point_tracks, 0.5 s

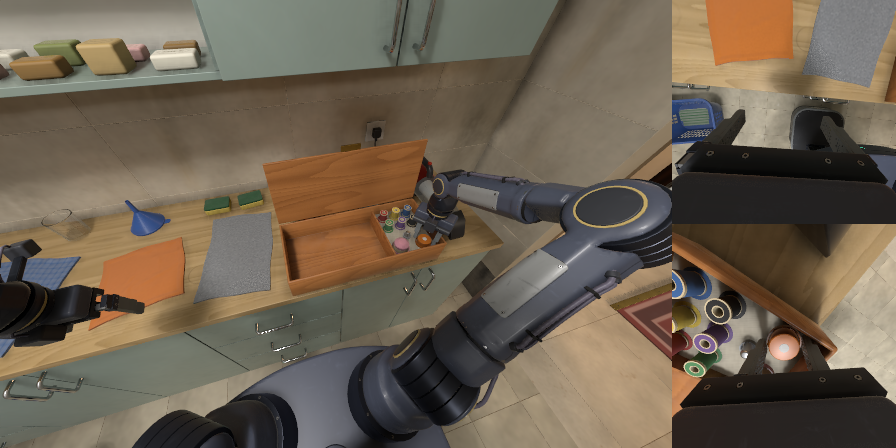R 295 47 742, 0 66 75, 81 44 -39, 50. L -444 176 425, -7 46 89, 96 -22 19, 110. Base. Head -16 49. Camera 657, 0 -66 -75
0: (436.5, 211.6, 0.652)
1: (414.2, 232.3, 0.755)
2: (434.5, 242.0, 0.728)
10: (28.6, 308.6, 0.318)
11: (139.4, 306.2, 0.437)
12: (60.3, 326.3, 0.413)
base: (0.000, 0.000, 0.000)
head: (-0.286, 0.848)

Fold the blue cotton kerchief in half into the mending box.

0: (441.1, 199.9, 0.616)
1: (417.0, 223.4, 0.719)
2: (438.6, 233.1, 0.693)
10: (28.1, 306.5, 0.323)
11: (136.6, 308.5, 0.438)
12: (62.7, 321.3, 0.421)
